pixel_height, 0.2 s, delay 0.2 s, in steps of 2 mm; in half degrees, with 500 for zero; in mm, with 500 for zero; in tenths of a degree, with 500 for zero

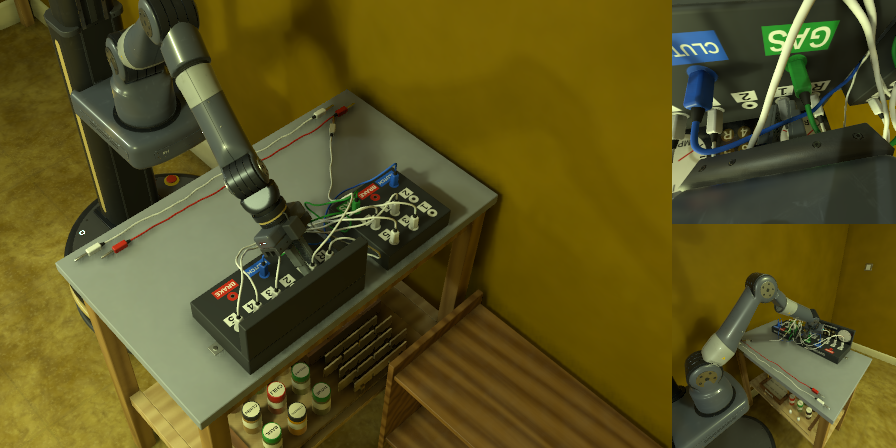R -25 1272 996, 53 79 -32, 52 0 85, 13. Base. Camera 2144, 2 75 66, 100 -2 0

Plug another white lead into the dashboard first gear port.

R308265436500500500515 B500500500
